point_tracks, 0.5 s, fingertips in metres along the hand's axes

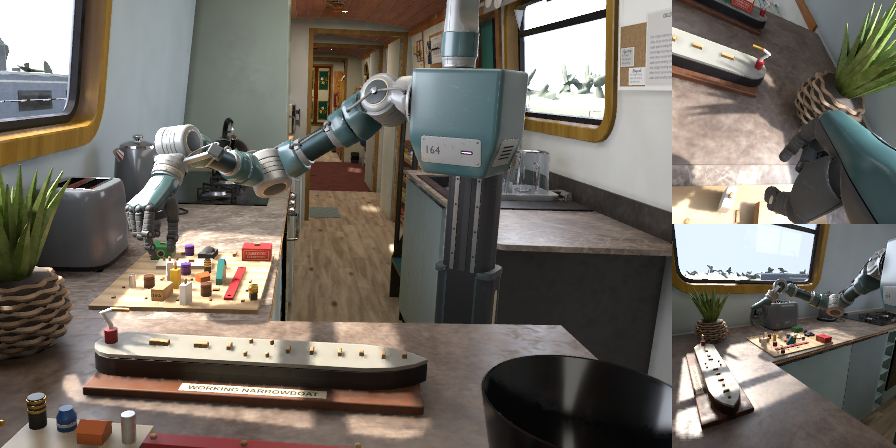R -324 45 1134, 9 99 11, -42 14 -90, 18, tips 15 24 124, 15 71 125, 6 43 74, -10 40 66, -22 39 60. Base. Camera 419, 4 -98 -21
0: (152.7, 183.1, 1.122)
1: (167.7, 245.5, 1.152)
2: (153.8, 249.1, 1.117)
3 thumb: (0.015, 0.024, 0.124)
4 index: (0.015, 0.071, 0.125)
5 middle: (0.006, 0.043, 0.074)
6 ring: (-0.010, 0.040, 0.066)
7 little: (-0.022, 0.039, 0.060)
base: (0.000, 0.000, 0.000)

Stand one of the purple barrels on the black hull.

0: (176.7, 185.0, 1.256)
1: (183.3, 240.3, 1.295)
2: (175.6, 243.9, 1.257)
4 index: (0.015, 0.070, 0.125)
7 little: (-0.021, 0.039, 0.059)
